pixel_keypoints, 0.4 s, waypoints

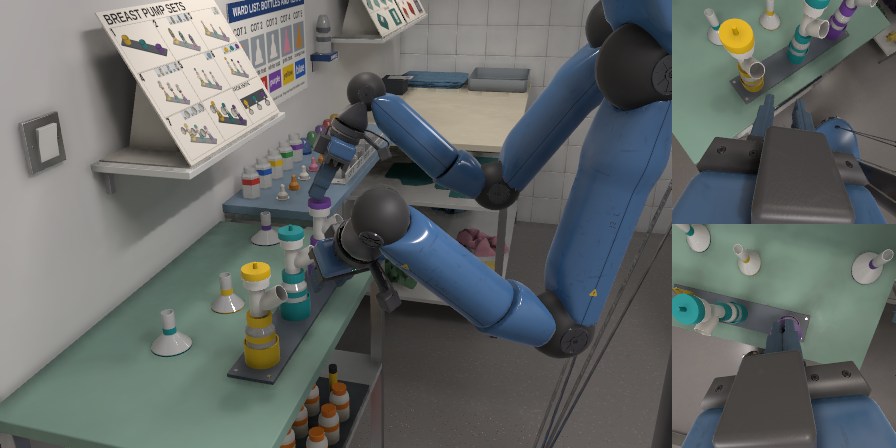R -38 -65 1360, -43 85 30, -10 -38 92, 6. L -13 85 1039, -31 42 85, 89 -20 42, 28. Base. Camera 1485, -2 -92 -39

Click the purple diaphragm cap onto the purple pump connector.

R506373501482458493480447508 L516536500 B500500500
